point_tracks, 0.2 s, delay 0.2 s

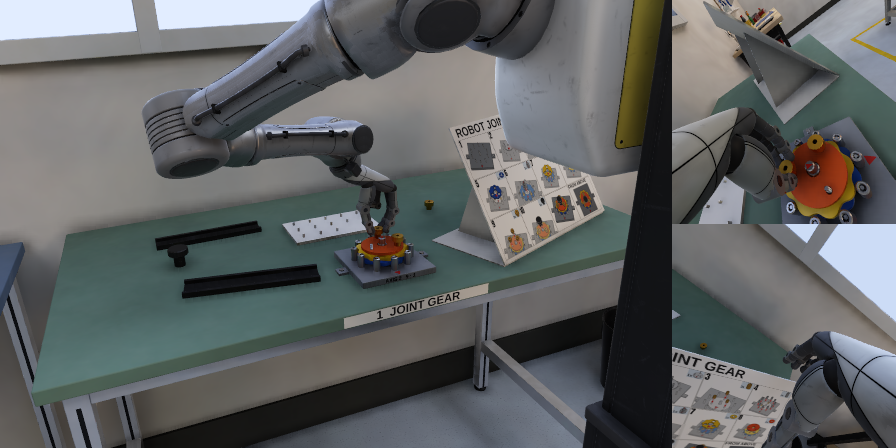R 508 -347 1229, 5 93 37, -35 -33 88, 104, tips 9 -10 133, 25 112 135, 7 113 135, -11 113 131. L 87 6 1163, 3 93 37, -84 23 -50, 15, tips 16 -35 134, 26 -66 135, 6 -67 135, -11 -45 63. Base. Camera 514, -5 -93 -37
0: (569.4, 9.0, 1.185)
1: (584.5, 69.2, 1.175)
2: (544.9, 64.6, 1.283)
3: (0.009, -0.010, 0.133)
4: (0.025, 0.112, 0.135)
5: (0.007, 0.113, 0.135)
6: (-0.011, 0.113, 0.131)
10: (375.9, 171.0, 1.119)
11: (369.6, 228.0, 1.154)
12: (382.9, 224.1, 1.172)
13: (0.016, -0.035, 0.134)
14: (0.026, -0.066, 0.135)
15: (0.006, -0.067, 0.135)
16: (-0.011, -0.045, 0.063)
base: (0.000, 0.000, 0.000)

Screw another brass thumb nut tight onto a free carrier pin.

0: (569.8, 9.1, 1.186)
1: (584.8, 69.3, 1.176)
2: (545.2, 64.7, 1.284)
10: (374.8, 170.0, 1.121)
11: (371.2, 224.6, 1.169)
12: (380.4, 225.3, 1.163)
13: (0.017, -0.057, 0.126)
14: (0.024, -0.058, 0.132)
15: (0.006, -0.057, 0.131)
16: (-0.011, -0.046, 0.060)
